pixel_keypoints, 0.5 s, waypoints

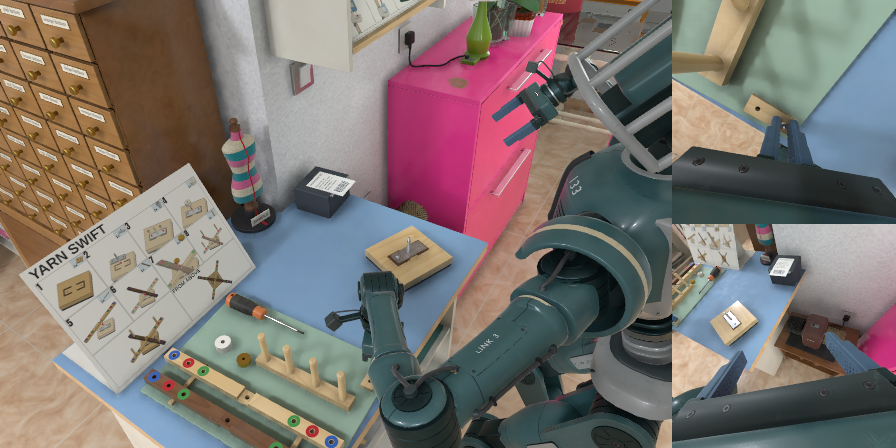R 415 -238 1299, -73 53 44, 0 -64 77, 110. L 86 274 1041, 6 77 64, 19 -63 75, 12. Base. Camera 909, -6 -77 -64

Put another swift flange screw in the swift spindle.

R709310500672376500659337500 L541639493543690491541707495 B500500500
